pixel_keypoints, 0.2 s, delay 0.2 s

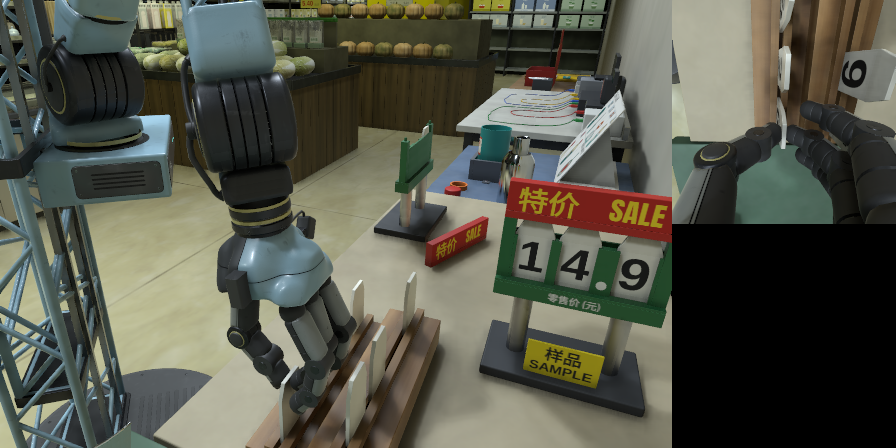R -52 164 542, 11 93 36, 91 5 -41, 0, tips 0 -13 176, 30 26 178, 0 10 177, -30 26 178. Camera 466, 0 -92 -40

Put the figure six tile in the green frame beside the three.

R436571497447712495459715499t500515493i500501500m500484492r500500500
